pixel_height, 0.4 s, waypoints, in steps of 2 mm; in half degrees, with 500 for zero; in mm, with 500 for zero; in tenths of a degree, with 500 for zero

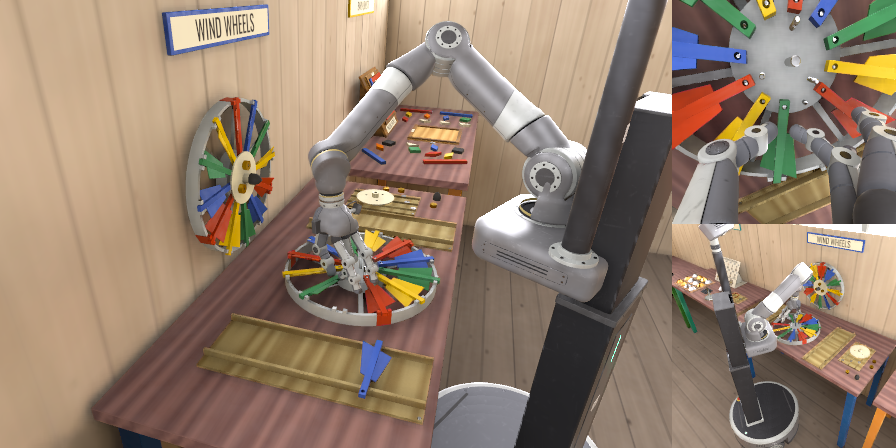R 17 645 1005, 9 99 -11, 71 -14 -69, 15, tips 0 -21 175, 30 96 175, 0 18 177, -30 97 176. Base. Camera 1520, 1 46 89, 100 -2 0

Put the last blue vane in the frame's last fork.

R340263460500501500504t500498501i500521487m500502501r500524485 B500500500
